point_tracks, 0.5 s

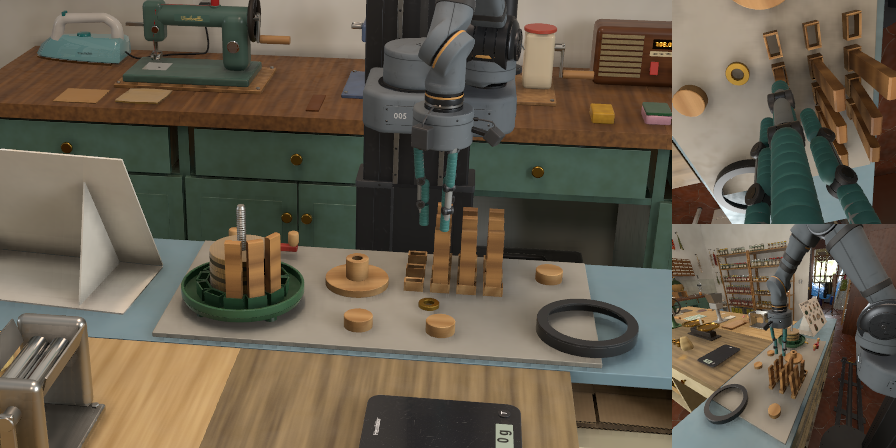R 175 -10 1914, -1 92 39, -38 -37 85, 32. Camera 894, 1 -92 -40
0: (440.5, 151.0, 1.867)
1: (444.3, 222.8, 1.893)
2: (430.3, 211.9, 1.936)

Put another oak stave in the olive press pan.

0: (438.9, 165.1, 1.877)
1: (439.6, 233.8, 1.913)
2: (431.9, 227.6, 1.937)
